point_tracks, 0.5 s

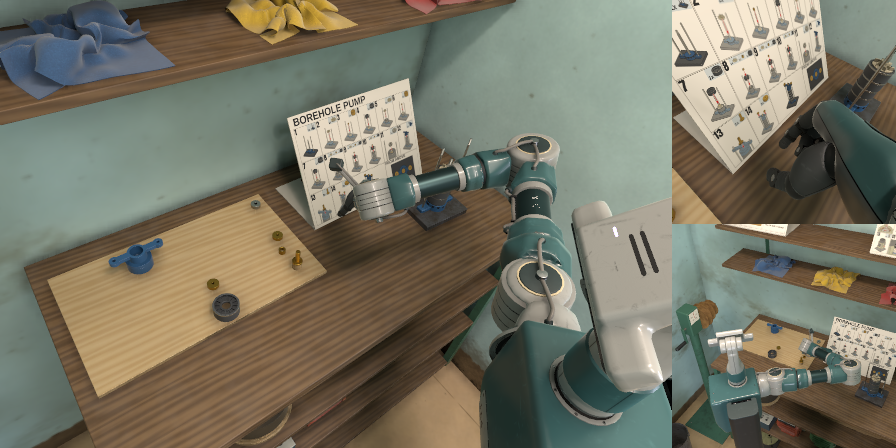R 26 -41 1092, -47 40 78, 53 -58 62, 15, tips 15 25 125, 15 68 125, 6 44 74, -10 40 66, -21 39 60. Base. Camera 886, 12 -68 -72
0: (372.2, 183.1, 0.998)
1: (341.8, 210.4, 1.081)
2: (349.3, 202.3, 1.103)
3: (0.015, 0.025, 0.125)
4: (0.015, 0.068, 0.125)
5: (0.006, 0.044, 0.074)
6: (-0.010, 0.040, 0.066)
7: (-0.021, 0.039, 0.060)
base: (0.000, 0.000, 0.000)

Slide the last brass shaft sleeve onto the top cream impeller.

0: (323.1, 203.4, 0.995)
1: (298.7, 235.4, 1.071)
2: (304.3, 225.6, 1.095)
3: (0.015, 0.026, 0.125)
4: (0.014, 0.067, 0.125)
5: (0.005, 0.044, 0.074)
6: (-0.010, 0.041, 0.066)
